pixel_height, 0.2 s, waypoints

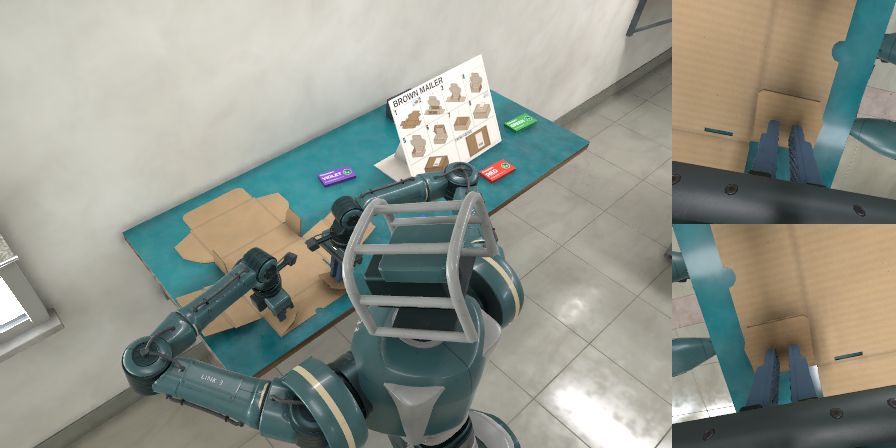R 3 1096 888, -11 99 -11, -64 1 77, 12. L -139 1097 768, 12 99 9, 64 -1 -77, 13. Base. Camera 1128, 0 71 70, 100 0 0

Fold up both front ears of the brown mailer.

R335278020504500495500 L279315019496500505499
